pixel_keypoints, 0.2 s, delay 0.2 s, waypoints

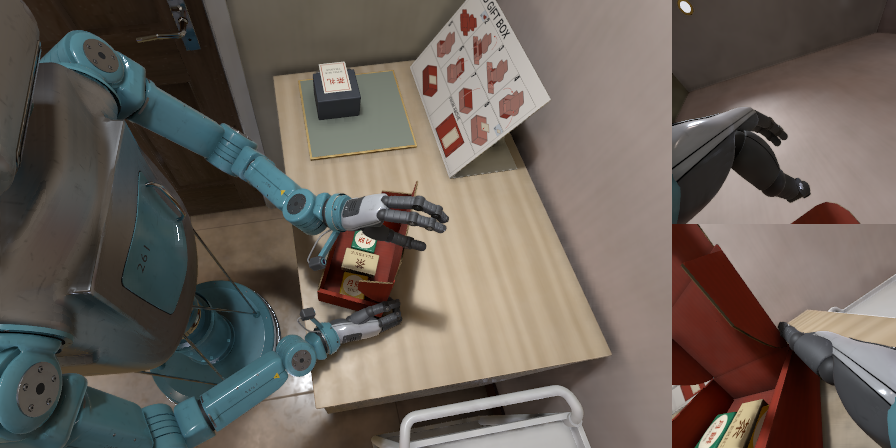R 89 151 873, 36 -69 62, 93 34 -16, 0, tips 64 96 80, 23 81 105, 5 84 111. L 139 16 599, 94 35 -3, -12 41 90, 70, tips 15 -4 125, 21 -89 126, 4 -89 126. Base. Camera 1704, 1 -45 -89

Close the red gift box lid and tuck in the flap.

R521670499534597500543602500t500499501i500500500m500500500 L499474530562529531580494529t500501500i500500500m500500500 B500500500
